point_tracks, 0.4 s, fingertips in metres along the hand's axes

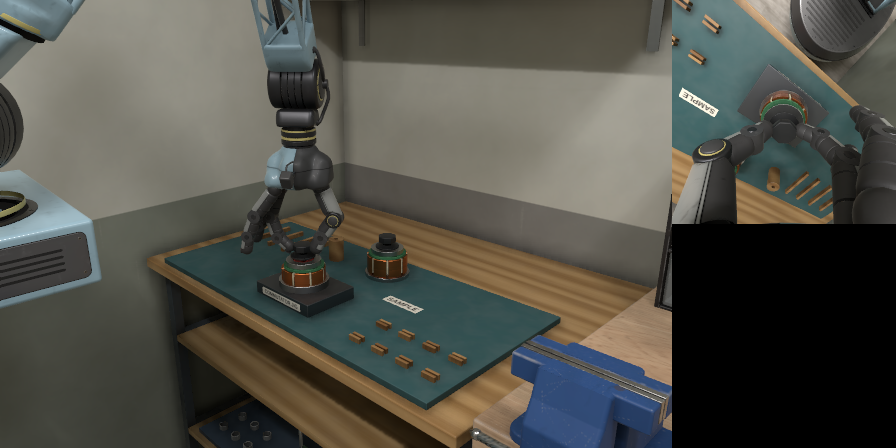R -60 32 1090, 1 95 32, -97 -6 22, 28, tips 0 -26 175, 30 94 176, 0 25 177, -30 98 175. Camera 497, -3 -95 -32
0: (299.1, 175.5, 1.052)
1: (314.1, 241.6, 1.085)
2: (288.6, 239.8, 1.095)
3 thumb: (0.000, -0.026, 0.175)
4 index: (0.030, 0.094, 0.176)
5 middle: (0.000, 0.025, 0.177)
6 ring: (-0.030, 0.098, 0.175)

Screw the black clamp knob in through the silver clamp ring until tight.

0: (299.1, 176.7, 1.053)
1: (305.0, 244.4, 1.079)
2: (297.8, 238.7, 1.106)
3 thumb: (0.000, -0.001, 0.164)
5 middle: (0.000, -0.015, 0.159)
